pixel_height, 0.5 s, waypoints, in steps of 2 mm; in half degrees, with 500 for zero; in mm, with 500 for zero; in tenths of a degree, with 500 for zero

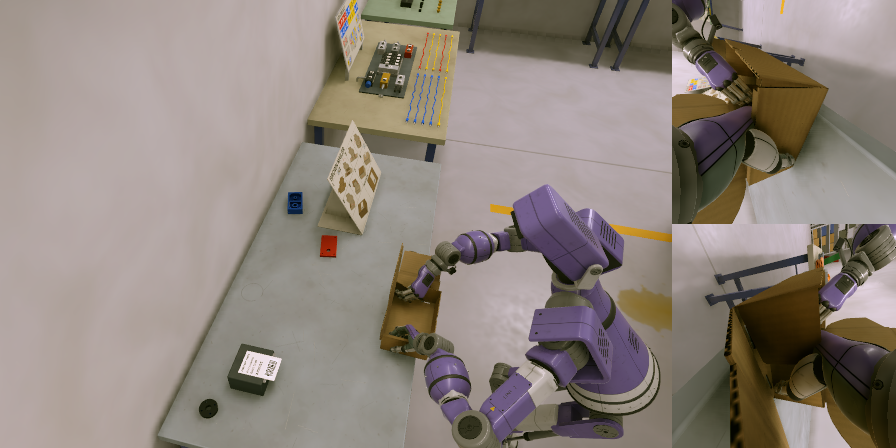R 267 1400 1048, -69 70 18, -24 1 -97, 0, tips 15 40 125, 20 54 126, 4 52 125, -12 50 120. L 215 1393 830, -72 69 4, -26 -22 -94, 3, tips 19 -44 124, 20 -62 123, 4 -61 123, -12 -62 121. Base. Camera 2202, 1 71 71, 100 -2 0

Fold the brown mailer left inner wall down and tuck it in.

R401295399500499501501t500517494i501488496m500499499r500501500 L393348400503502504497t500476489i501504499m500501500r500501500 B500500500
